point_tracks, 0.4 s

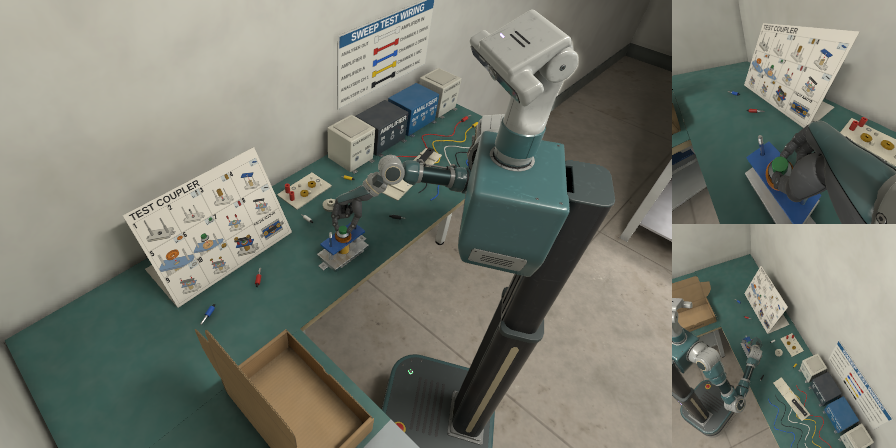R 23 12 1374, -16 96 24, -96 -21 20, 10, tips 15 30 124, 15 66 125, 6 45 63, -10 43 56, -22 42 50. Base. Camera 1113, 0 -69 -72
0: (349.6, 187.7, 1.345)
1: (347.7, 228.0, 1.371)
2: (338.0, 225.9, 1.377)
3: (0.015, 0.030, 0.124)
4: (0.015, 0.066, 0.125)
5: (0.006, 0.045, 0.063)
6: (-0.010, 0.043, 0.056)
7: (-0.022, 0.042, 0.050)
base: (0.000, 0.000, 0.000)

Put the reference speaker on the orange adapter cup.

0: (349.7, 190.5, 1.354)
1: (346.2, 230.2, 1.380)
2: (339.8, 228.8, 1.384)
3: (0.015, 0.040, 0.121)
4: (0.016, 0.057, 0.123)
